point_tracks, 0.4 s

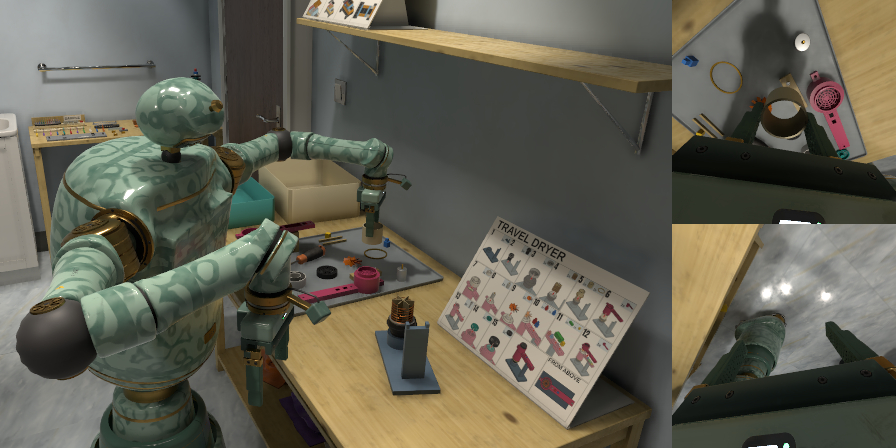R -103 231 947, -3 93 37, -23 36 -91, 110. L 101 11 1699, -3 93 38, -26 36 -90, 56. Base. Camera 792, 3 -93 -38
0: (267.6, 304.5, 0.902)
1: (281.3, 349.7, 1.006)
2: (253.4, 398.4, 0.889)
10: (373.5, 186.1, 1.653)
11: (368.3, 232.2, 1.665)
12: (374.0, 222.2, 1.733)
base: (0.000, 0.000, 0.000)

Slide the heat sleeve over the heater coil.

10: (382.0, 193.3, 1.554)
11: (376.8, 241.9, 1.567)
12: (381.6, 231.9, 1.630)
